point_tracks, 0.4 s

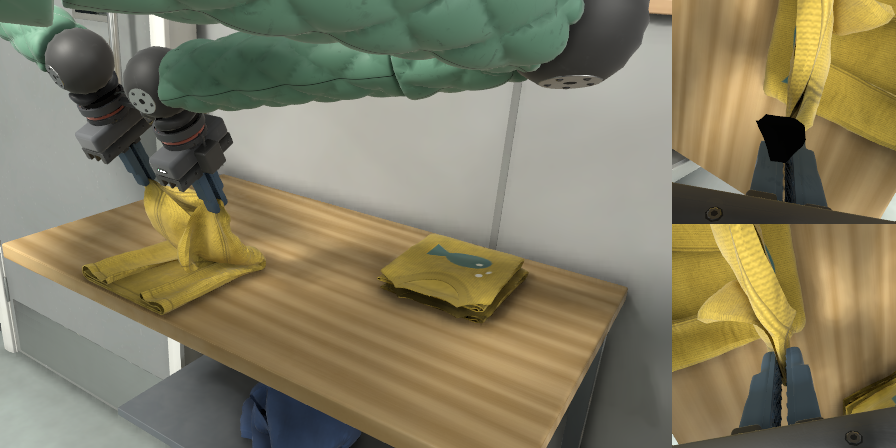R -180 -34 939, 21 70 69, 52 -67 53, 6. L -306 -78 1004, 21 70 68, -52 67 -52, 4. Base. Camera 1283, 5 -93 -37
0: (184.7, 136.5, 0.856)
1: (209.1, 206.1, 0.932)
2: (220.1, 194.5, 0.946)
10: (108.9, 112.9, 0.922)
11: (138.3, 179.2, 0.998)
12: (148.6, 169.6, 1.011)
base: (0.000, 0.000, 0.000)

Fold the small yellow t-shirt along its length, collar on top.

0: (158.5, 174.0, 0.835)
1: (192.8, 235.3, 0.918)
2: (203.1, 221.9, 0.930)
10: (81.4, 149.9, 0.900)
11: (120.2, 208.9, 0.983)
12: (130.5, 196.9, 0.995)
